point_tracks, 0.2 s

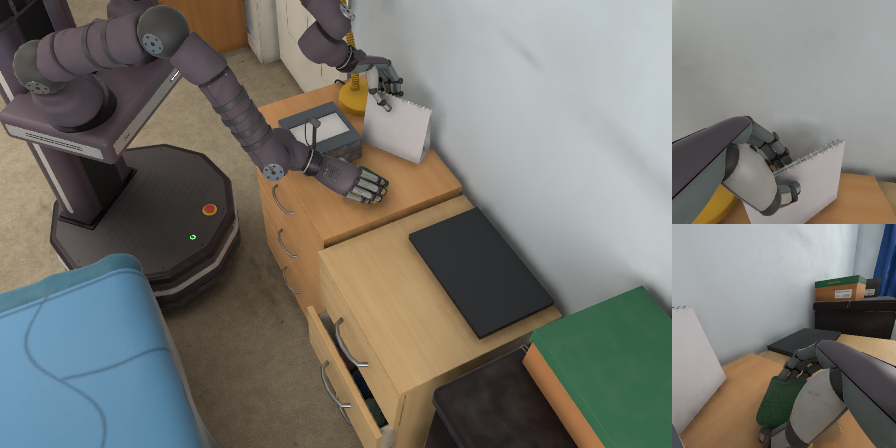R 81 -110 1545, 60 16 78, 69 39 -61, 67, tips 16 2 139, 21 80 140, 4 87 141, -13 93 136, -27 81 121. L 138 -301 1557, 44 80 41, -66 60 -46, 15, tips 15 -27 140, 21 -56 140, 4 -56 140, -13 -54 136, -28 -54 121. Camera 1169, 0 -62 -78
0: (338.9, 167.4, 1.451)
1: (355.5, 172.4, 1.571)
2: (380.8, 184.7, 1.518)
3: (0.016, 0.002, 0.139)
4: (0.021, 0.080, 0.140)
5: (0.004, 0.087, 0.141)
6: (-0.013, 0.093, 0.136)
7: (-0.027, 0.081, 0.121)
10: (370.6, 58.4, 1.508)
11: (386.3, 105.7, 1.549)
12: (394.9, 98.6, 1.565)
13: (0.015, -0.027, 0.140)
14: (0.021, -0.056, 0.140)
15: (0.004, -0.056, 0.140)
16: (-0.013, -0.054, 0.136)
17: (-0.028, -0.054, 0.121)

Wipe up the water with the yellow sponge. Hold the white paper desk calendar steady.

0: (332.5, 166.1, 1.455)
1: (351.5, 172.1, 1.571)
2: (372.4, 182.3, 1.527)
3: (0.015, 0.007, 0.139)
5: (0.004, 0.083, 0.141)
6: (-0.013, 0.091, 0.136)
10: (370.6, 58.4, 1.508)
11: (388.1, 104.2, 1.553)
12: (393.1, 100.0, 1.562)
13: (0.015, -0.032, 0.139)
14: (0.021, -0.055, 0.140)
15: (0.004, -0.054, 0.140)
16: (-0.013, -0.053, 0.136)
